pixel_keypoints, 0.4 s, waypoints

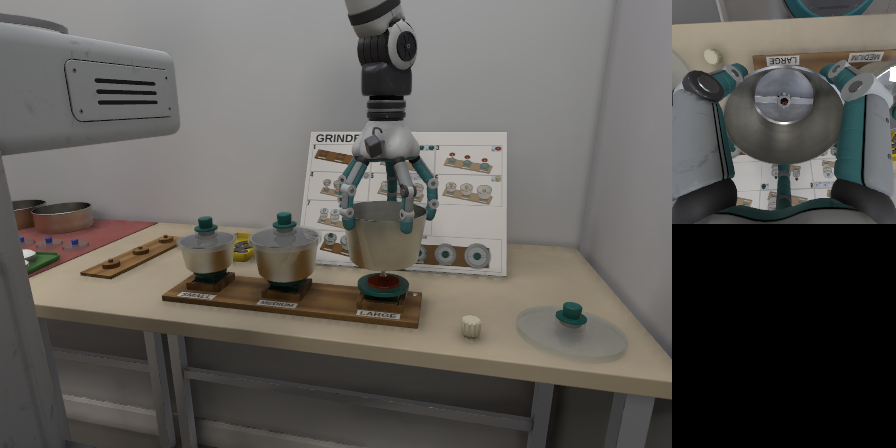R 79 -18 707, 1 96 27, -34 -25 91, 131, tips 0 -74 147, 70 -23 147, 43 60 146, -43 59 147, -69 -23 146. Base. Camera 346, -1 -96 -27

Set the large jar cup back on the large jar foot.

R548374502566500512530471493t500516501i477507501m484478500r515479500l525508500 B500500500
